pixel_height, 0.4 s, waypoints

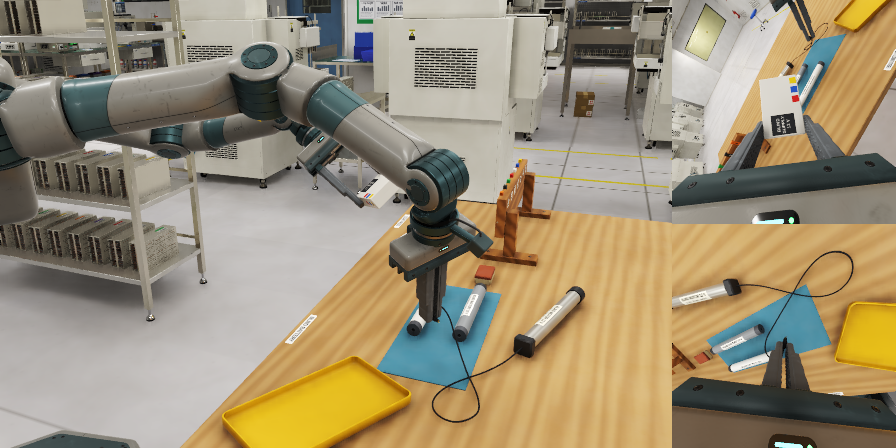R 144 479 886, 5 95 32, -85 21 -48, 7. L 69 377 1241, 69 54 -49, -72 61 -33, 69. Camera 569, -1 34 94, 100 2 0

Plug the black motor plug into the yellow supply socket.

R398293109516443484494 L366192190493510488490
